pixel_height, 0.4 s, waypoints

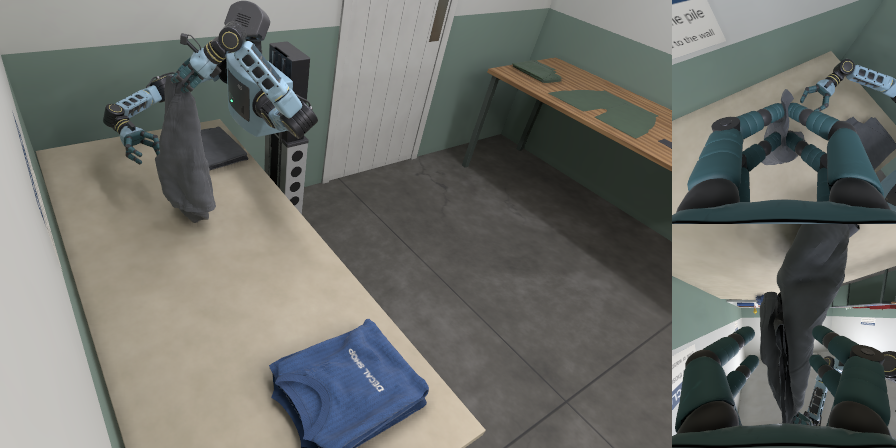R -560 953 1439, 73 27 -63, 66 0 75, 59, tips 18 -38 131, 19 37 131, -19 38 131, -19 -38 131. L -390 617 1318, -72 70 0, -5 -5 100, 0, tips 19 9 128, 19 -6 127, -19 -8 128, -19 7 128. Base. Camera 1148, 7 64 77, 99 -12 0

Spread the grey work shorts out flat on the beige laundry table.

R153155205498506498480t500510499i500485498m500485498r500515498 L179082532500500500500t500475484i500534473m500536472r500464471 B500500500
